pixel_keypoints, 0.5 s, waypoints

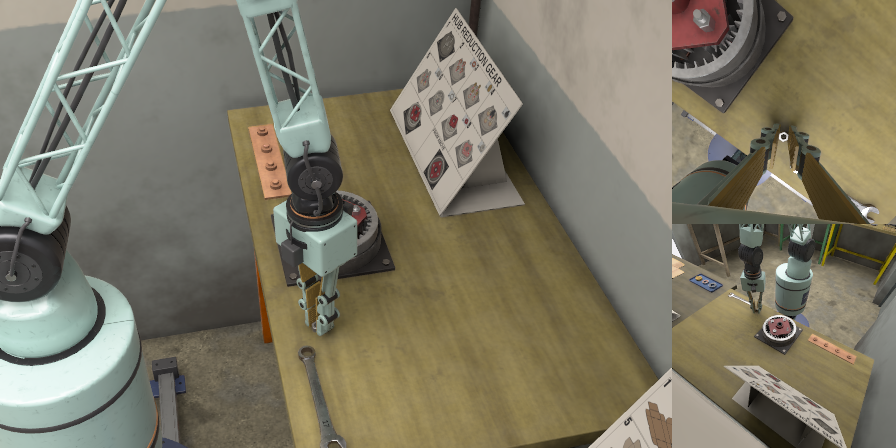R -30 165 1516, 2 76 65, 67 47 -57, 17. Camera 1938, -1 -76 -65

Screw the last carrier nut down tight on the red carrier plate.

R479516471475589470488600474
